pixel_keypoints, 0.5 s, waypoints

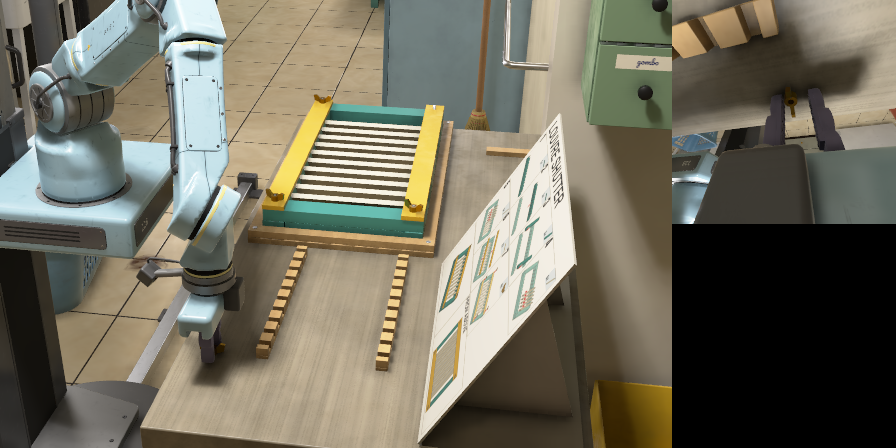R -164 156 1306, 0 88 47, -15 47 -87, 25. Base. Camera 773, 0 -88 -47

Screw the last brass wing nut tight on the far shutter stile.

R374556500380665492376677508 B500500500
